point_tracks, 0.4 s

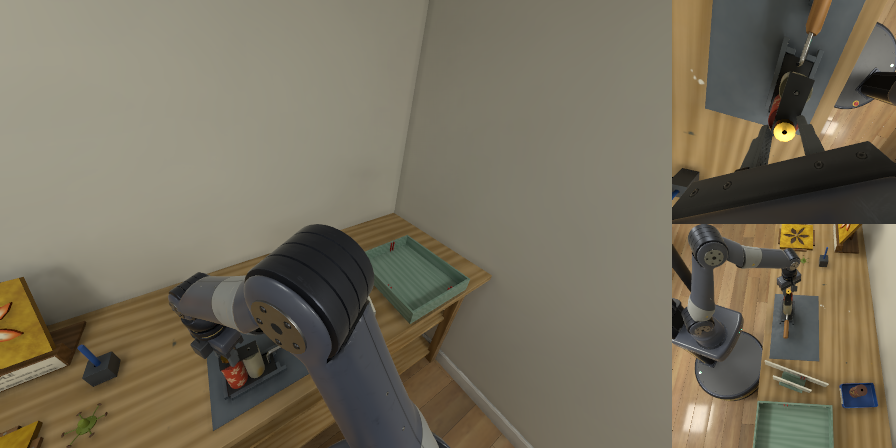R -269 324 551, 0 84 55, 90 24 -36, 38. Base. Camera 1529, 0 -84 -55
0: (211.1, 326.1, 0.486)
1: (217.3, 349.4, 0.562)
2: (234.5, 360.0, 0.541)
base: (0.000, 0.000, 0.000)

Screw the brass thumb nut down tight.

0: (211.0, 325.8, 0.486)
1: (218.2, 356.0, 0.549)
2: (233.0, 353.1, 0.554)
